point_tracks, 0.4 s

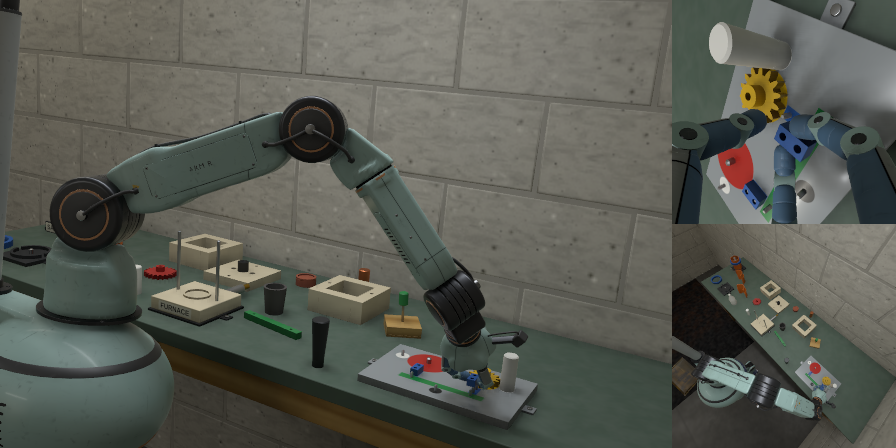R 258 277 1304, 28 62 73, -54 73 -41, 22, tips 0 -24 147, 12 7 147, -16 10 147. Base. Camera 606, 7 -97 -23
0: (465.3, 340.4, 1.216)
1: (480.1, 363.6, 1.313)
2: (469.7, 382.1, 1.296)
3: (0.000, -0.024, 0.147)
4: (0.012, 0.007, 0.147)
5: (-0.016, 0.010, 0.147)
base: (0.000, 0.000, 0.000)

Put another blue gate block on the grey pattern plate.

0: (468.9, 339.9, 1.236)
1: (481.2, 366.7, 1.329)
2: (473.9, 377.9, 1.319)
4: (0.005, 0.005, 0.143)
5: (-0.009, 0.009, 0.144)
